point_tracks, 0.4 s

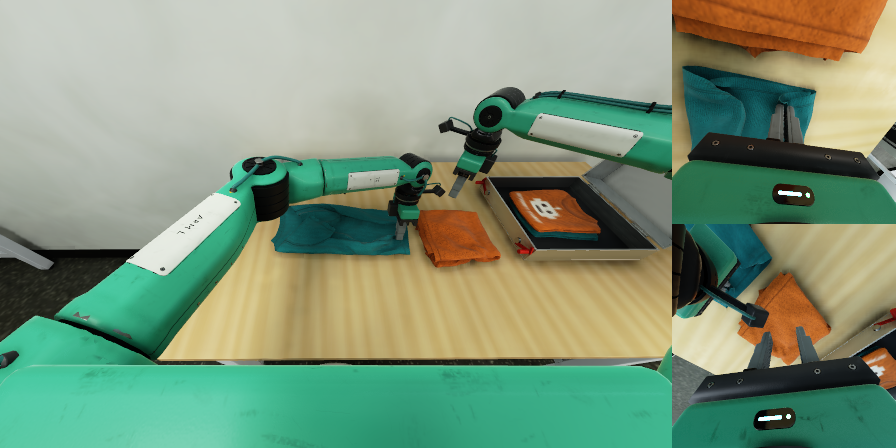R 331 -97 614, 1 64 77, 59 -62 51, 36. L 194 33 688, 0 82 58, -2 58 -81, 3. Base. Head 0 50. Camera 580, 0 -64 -77
0: (476.8, 148.4, 0.522)
1: (452.4, 193.1, 0.600)
2: (458.8, 182.2, 0.628)
10: (405.4, 199.6, 0.619)
11: (399.0, 236.1, 0.679)
12: (397.4, 231.5, 0.698)
base: (0.000, 0.000, 0.000)
head: (0.002, 0.874)

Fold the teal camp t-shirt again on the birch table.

0: (476.7, 148.4, 0.522)
1: (452.4, 193.2, 0.600)
2: (458.7, 182.2, 0.629)
10: (405.4, 199.6, 0.619)
11: (399.6, 237.9, 0.672)
12: (396.8, 229.9, 0.705)
